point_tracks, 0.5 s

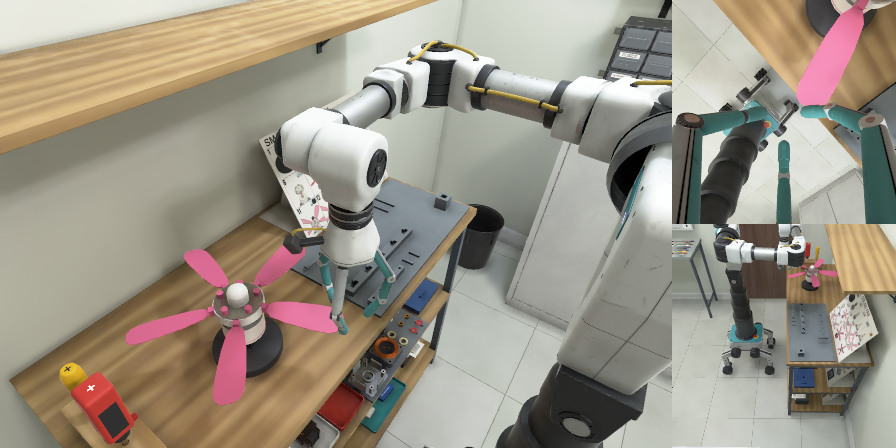R 22 150 691, 1 78 62, 32 -59 74, 46, tips 0 -29 199, 26 15 199, -26 15 199. Base. Camera 1544, 0 -79 -61
0: (349.1, 260.8, 0.616)
1: (342.4, 329.1, 0.666)
2: (354.2, 298.9, 0.715)
3: (0.000, -0.029, 0.199)
4: (0.026, 0.015, 0.199)
5: (-0.026, 0.015, 0.199)
base: (0.000, 0.000, 0.000)

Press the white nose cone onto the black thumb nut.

done
